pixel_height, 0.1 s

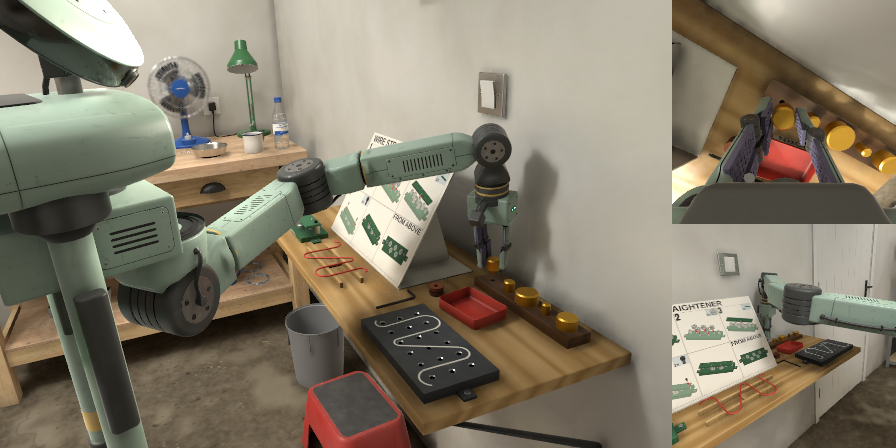R 299 459 984, 9 99 11, 77 -1 -63, 28. Base. Camera 536, -2 35 94, 100 6 0

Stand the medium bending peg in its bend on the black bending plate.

R490253100500500500490 B500500500
